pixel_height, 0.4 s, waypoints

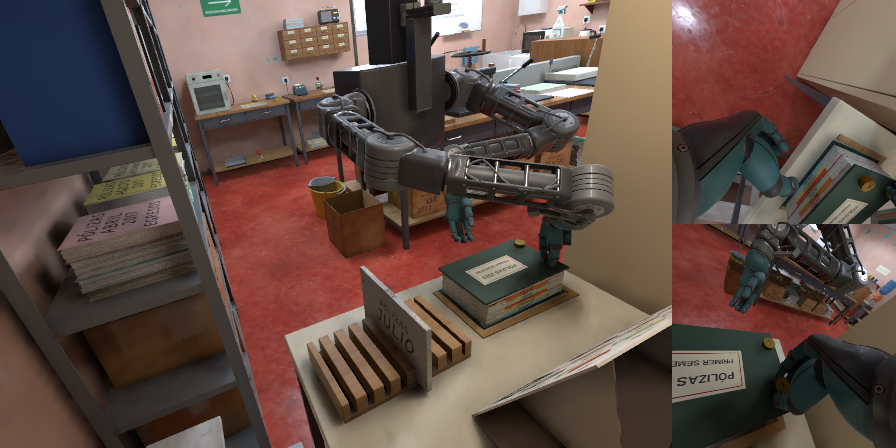R 413 483 684, -1 100 -1, 29 2 96, 17, tips 14 31 123, 24 63 125, 7 64 125, -10 40 61. L 303 509 879, -4 25 -97, -1 -97 -25, 41, tips 15 -19 124, 21 -74 125, 4 -75 125, -13 -75 121. Base. Camera 569, -6 45 89, 99 12 0

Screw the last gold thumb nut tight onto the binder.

R549255087500592499484t503516494i498491498m499491497r500502496 L469230060500500500499t500501500i500500500m500499500r500500500 B500500500
